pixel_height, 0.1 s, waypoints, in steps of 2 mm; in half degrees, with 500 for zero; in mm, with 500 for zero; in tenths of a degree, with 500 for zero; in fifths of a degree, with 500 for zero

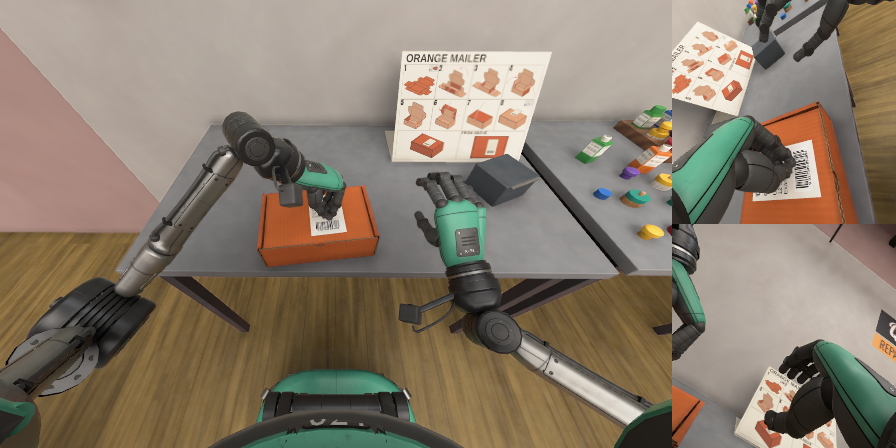R 159 302 286, -12 38 92, -6 -93 38, 52, tips 15 13 125, 21 80 126, 4 80 126, -13 81 122, -28 83 109. L -21 364 306, -2 100 -1, -89 -2 -46, 0, tips 13 -46 123, 22 -51 125, 4 -50 125, -13 -51 122, -28 -54 109. Base. Head 0 43. Camera 1251, 0 79 61, 100 0 0

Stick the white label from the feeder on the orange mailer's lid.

R421200474501499500499t500500500i500500500m500500500r500500500l500500500 L304215458500500500546t502531502i500473501m499472501r500473500l500474501 B500500500 E501499
